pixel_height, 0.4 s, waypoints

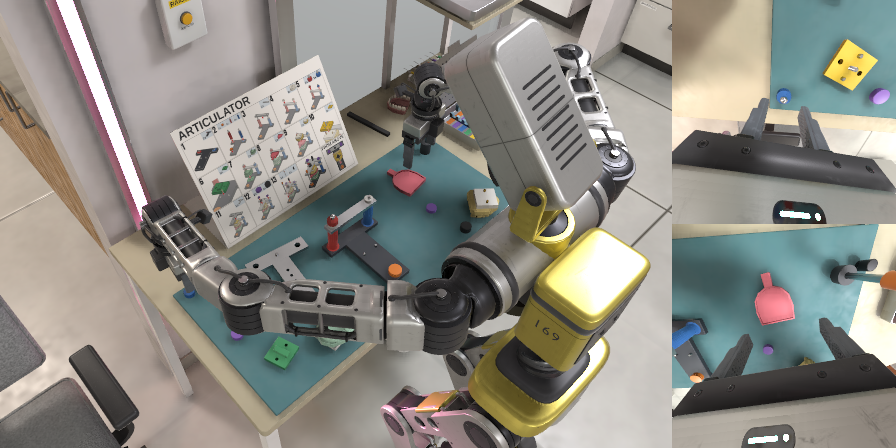R 198 1022 1077, 0 100 0, 62 0 79, 94. L -329 1069 737, 0 100 0, 56 0 -83, 42. Base. Camera 1138, 0 77 64, 100 1 0

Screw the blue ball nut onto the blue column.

R419150116 L188289023500496501500 B500500500
